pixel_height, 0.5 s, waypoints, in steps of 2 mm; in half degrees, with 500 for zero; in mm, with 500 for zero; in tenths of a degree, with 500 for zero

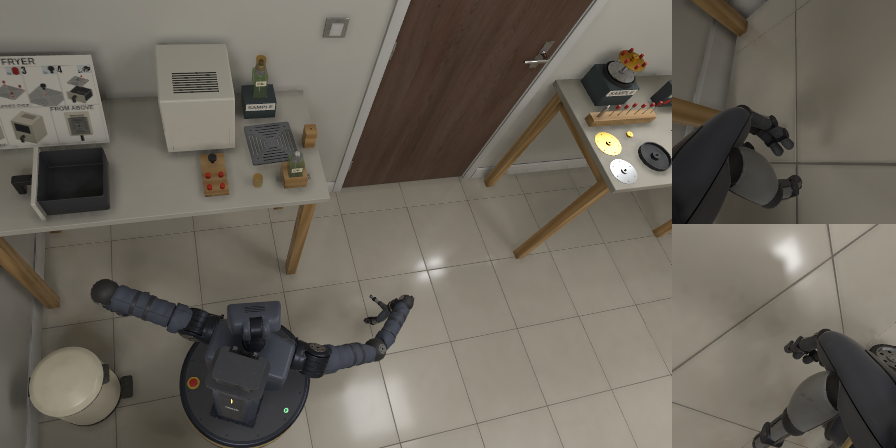R 584 2215 749, -68 54 49, 1 68 -73, 96, tips 15 -12 123, 21 106 124, 4 106 125, -13 107 122, -28 104 102. L -564 2251 682, -4 98 -17, 67 -11 -73, 31, tips 15 -24 124, 24 -69 125, 6 -70 125, -10 -40 66, -21 -39 60. Base. Camera 2351, 16 87 47, 98 -18 0

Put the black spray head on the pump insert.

R369307068t500500500i500500500r500500500 L103302031518466499501t500500500r500500500l500500500 B500500500
